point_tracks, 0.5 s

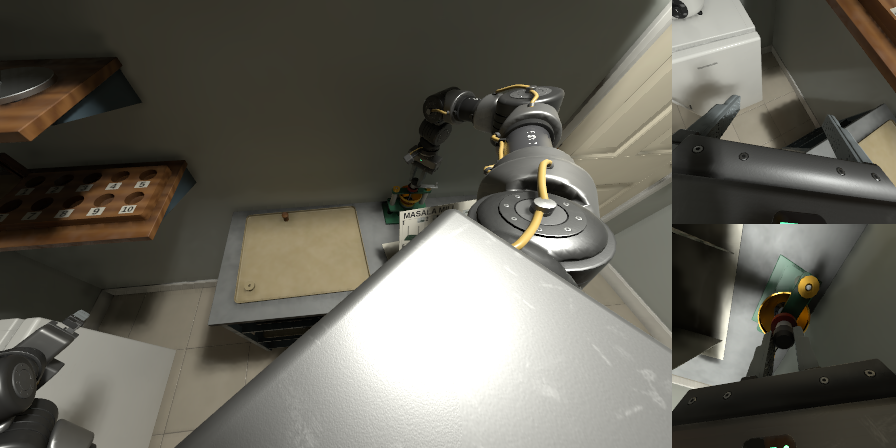R 308 -171 867, 0 59 81, -70 -57 42, 26. L -547 226 423, -61 10 79, 54 -68 50, 110. Base. Head -41 54. Camera 812, 0 -59 -81
0: (424.8, 152.7, 0.770)
1: (419.8, 181.8, 0.857)
2: (409.7, 176.0, 0.876)
10: (11.9, 369.1, 0.328)
11: (83.2, 312.6, 0.455)
12: (1.1, 378.3, 0.390)
base: (0.000, 0.000, 0.000)
head: (-0.708, 0.939)

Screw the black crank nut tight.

0: (424.7, 152.7, 0.771)
1: (421.9, 182.4, 0.856)
2: (407.7, 175.6, 0.879)
10: (12.4, 368.3, 0.329)
11: (83.5, 312.1, 0.456)
12: (1.5, 377.6, 0.390)
